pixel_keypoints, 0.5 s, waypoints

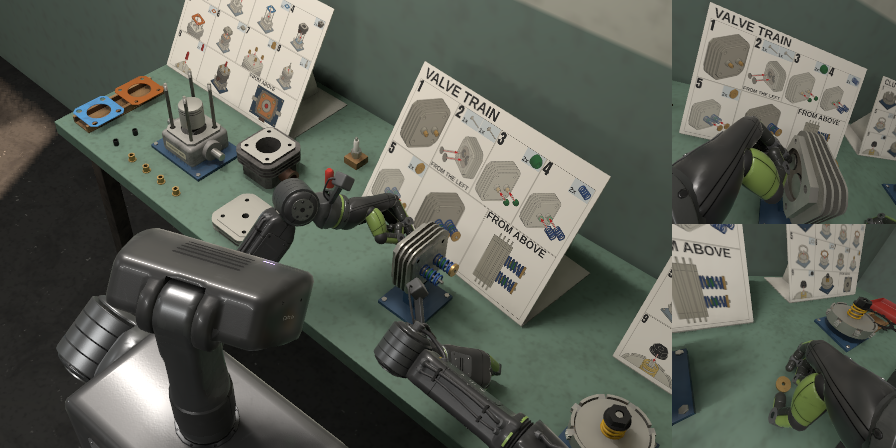R 205 247 1334, 2 39 92, 100 6 -5, 21, tips 17 22 106, 17 72 108, 7 44 74, -10 40 66, -21 39 59. L 133 32 1392, 71 70 10, -52 60 -61, 0, tips 21 -44 80, 17 -48 125, 6 -44 74, -10 -40 66, -22 -39 60. Base. Camera 1127, 0 -70 -71

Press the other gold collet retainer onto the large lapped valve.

R631704505611727504633730504t500502500i500497500m500500500r501500499l501500500 L526454499572534498578523498t500500500i505519491m500500500r500500500l500500501 B500500500
